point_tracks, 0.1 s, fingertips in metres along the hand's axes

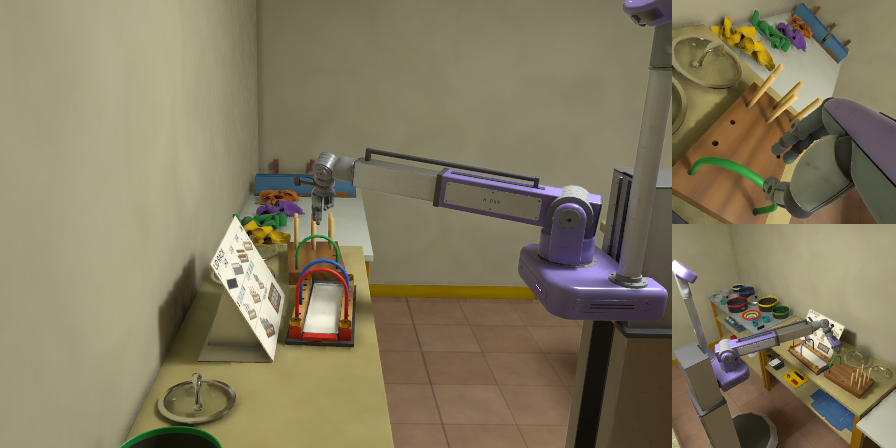R -60 -17 2094, -2 95 30, -9 -30 95, 23, tips 15 28 122, 24 67 123, 6 66 123, -9 32 78, -18 32 70. Base. Camera 1659, 2 -96 -29
0: (317.0, 182.0, 2.058)
1: (317.1, 219.7, 2.073)
2: (316.2, 215.8, 2.114)
3 thumb: (0.015, 0.028, 0.122)
4 index: (0.024, 0.067, 0.123)
5 middle: (0.006, 0.066, 0.123)
6 ring: (-0.009, 0.032, 0.078)
7 little: (-0.018, 0.032, 0.070)
base: (0.000, 0.000, 0.000)

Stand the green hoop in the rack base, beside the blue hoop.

0: (317.0, 187.7, 2.064)
1: (317.0, 225.2, 2.079)
2: (316.2, 221.3, 2.120)
6 ring: (-0.008, 0.031, 0.077)
7 little: (-0.018, 0.032, 0.071)
